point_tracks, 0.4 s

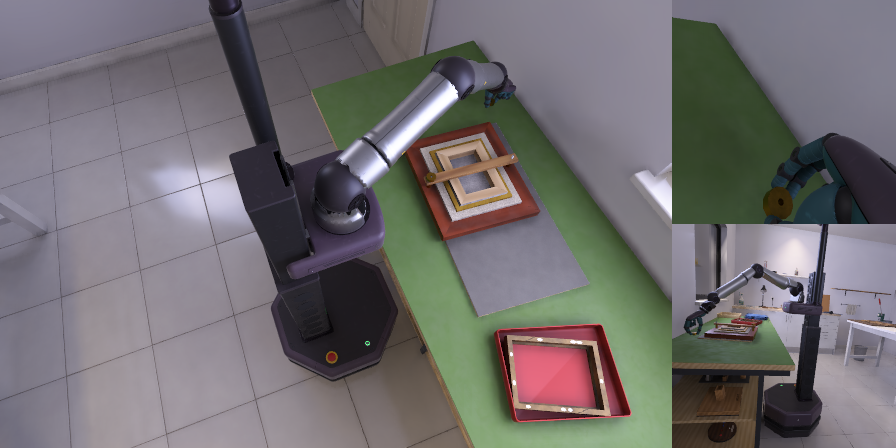R 533 -423 1430, 4 45 89, 69 -66 30, 22, tips 15 29 124, 24 66 125, 6 65 125, -10 42 56, -22 41 51. Base. Camera 1989, -4 -44 -90
0: (500.7, 73.6, 1.322)
1: (486.1, 103.8, 1.423)
2: (493.2, 96.9, 1.436)
3: (0.015, 0.029, 0.124)
4: (0.024, 0.066, 0.125)
5: (0.006, 0.065, 0.125)
6: (-0.010, 0.042, 0.056)
7: (-0.022, 0.041, 0.051)
base: (0.000, 0.000, 0.000)

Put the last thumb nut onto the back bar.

0: (509.6, 80.6, 1.261)
1: (496.5, 111.0, 1.363)
2: (498.0, 105.0, 1.374)
3: (0.017, 0.047, 0.119)
4: (0.022, 0.057, 0.123)
5: (0.006, 0.057, 0.122)
6: (-0.010, 0.044, 0.055)
7: (-0.022, 0.042, 0.051)
